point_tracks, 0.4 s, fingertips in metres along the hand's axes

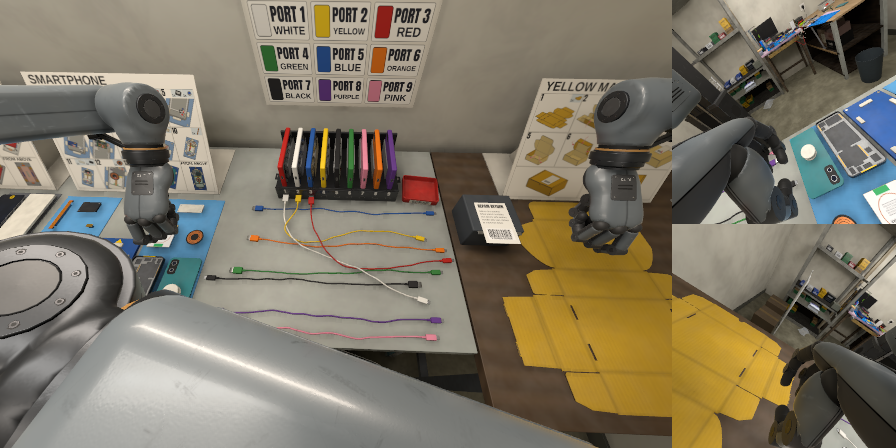R 464 21 472, 9 53 84, -11 84 -52, 13, tips 17 26 108, 26 67 109, 6 44 75, -13 40 67. L -345 8 505, -8 54 84, -7 -84 53, 8, tips 17 -29 108, 25 -64 109, 6 -44 75, -13 -40 67. Base. Head 18 58. Camera 575, 0 -54 -84
0: (640.3, 193.7, 0.371)
1: (577.2, 226.4, 0.480)
2: (584.3, 241.6, 0.463)
3 thumb: (0.017, 0.026, 0.108)
4 index: (0.026, 0.067, 0.109)
5 middle: (0.006, 0.044, 0.075)
6 ring: (-0.013, 0.040, 0.067)
10: (127.8, 188.2, 0.404)
11: (166.3, 221.1, 0.512)
12: (162.2, 233.0, 0.497)
13 thumb: (0.017, -0.029, 0.108)
14 index: (0.025, -0.064, 0.109)
15 middle: (0.006, -0.044, 0.075)
16 ring: (-0.013, -0.040, 0.067)
base: (0.000, 0.000, 0.000)
head: (0.318, 1.005)

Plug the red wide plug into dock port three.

0: (640.2, 193.6, 0.371)
1: (577.1, 226.3, 0.480)
2: (584.2, 241.5, 0.463)
3 thumb: (0.017, 0.026, 0.107)
10: (128.3, 183.8, 0.399)
11: (167.0, 218.0, 0.507)
12: (162.8, 230.1, 0.492)
15 middle: (0.006, -0.043, 0.075)
16 ring: (-0.013, -0.041, 0.067)
head: (0.319, 1.005)
